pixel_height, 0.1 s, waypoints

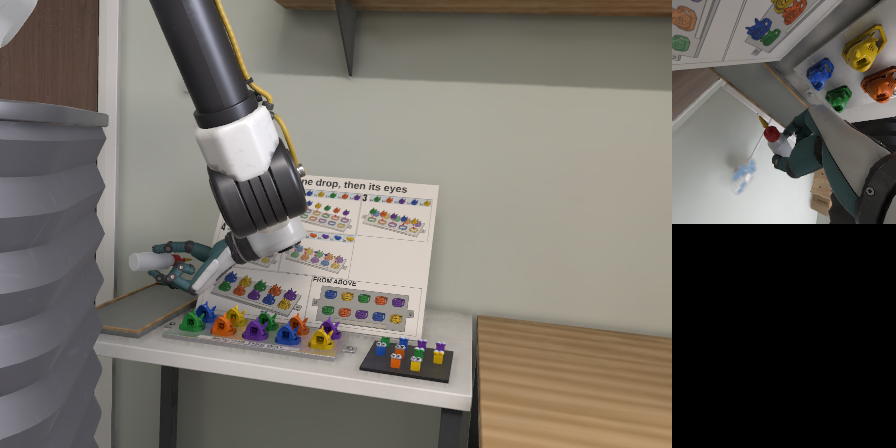R -290 223 1033, -99 -15 7, -15 99 -1, 14, tips 14 27 124, 16 67 126, 7 45 62, -10 43 56, -22 42 51. Base. Camera 336, 1 13 99, 100 -6 0

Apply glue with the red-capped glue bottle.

R154261110541493488486t502510498i501490498m500500500r500499501l500500500 B500500500
